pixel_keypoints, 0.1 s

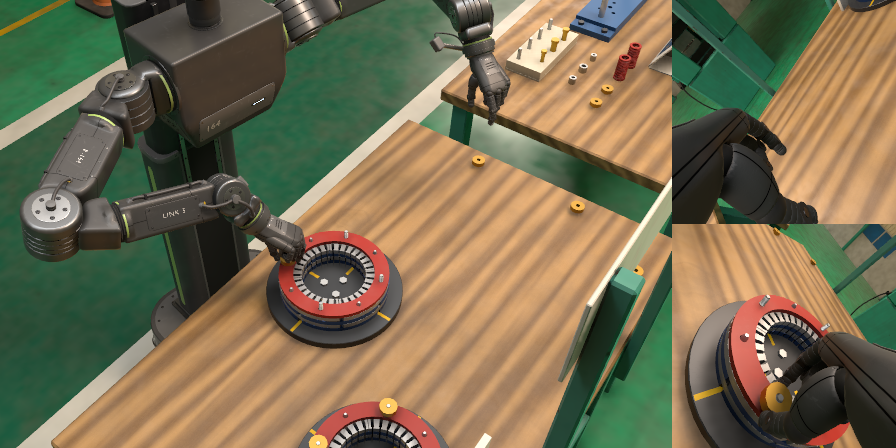R -93 64 1451, 1 69 72, 100 4 -6, 16, tips 14 20 104, 12 59 106, 6 38 53, -9 36 47, -18 35 42. L 299 -230 1534, 1 69 72, -47 -63 61, 37, tips 13 -5 105, 13 -71 105, 5 -37 62, -9 -34 55, -18 -33 50. Base. Camera 1172, -1 -69 -72

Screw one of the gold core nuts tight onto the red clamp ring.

R447480497440544497461545497t501498500i500501500r500500500l501499501 L679316505660377502679396507t500493499i500506500m500501500r500500499l500500500 B500500500
